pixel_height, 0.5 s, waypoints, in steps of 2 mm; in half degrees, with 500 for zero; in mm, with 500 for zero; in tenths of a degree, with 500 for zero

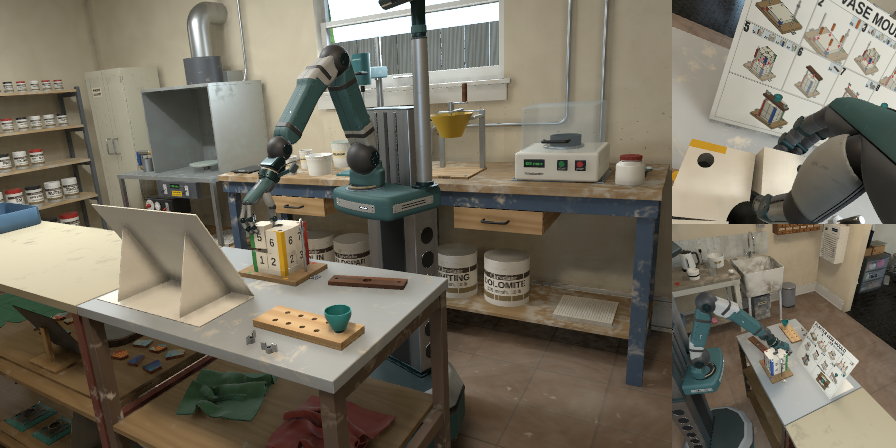R -240 377 1448, 14 98 -12, -85 6 -52, 41, tips 16 20 124, 24 72 125, 7 80 125. Base. Camera 1346, -2 26 97, 100 8 0

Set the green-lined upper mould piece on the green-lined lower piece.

R264230479500499500485t500523494i498485496m499486496 B500500500
